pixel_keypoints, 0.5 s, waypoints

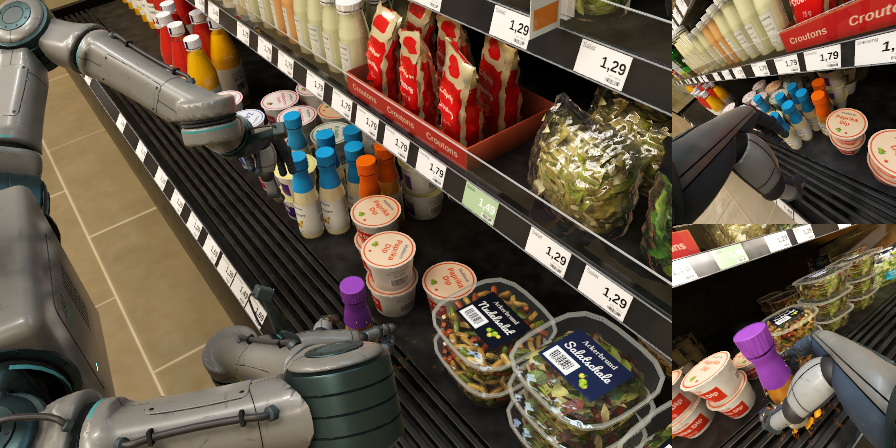R 39 158 1006, 39 -14 91, 92 15 -37, 78, tips 15 1 122, 21 94 122, 3 94 123, -13 94 120, -28 94 102. L -88 -70 1076, 30 74 60, -11 65 -75, 58, tips 15 -11 122, 24 -84 123, 7 -84 123, -8 -32 78, -18 -32 70. Camera 1151, -14 -76 -64

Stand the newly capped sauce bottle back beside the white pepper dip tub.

R492687500495642498550660501t500509500i500496501m501497500r500494500l500495502 L419345500442458498450414502t500500500i500500500m500500500r500500500l500500500
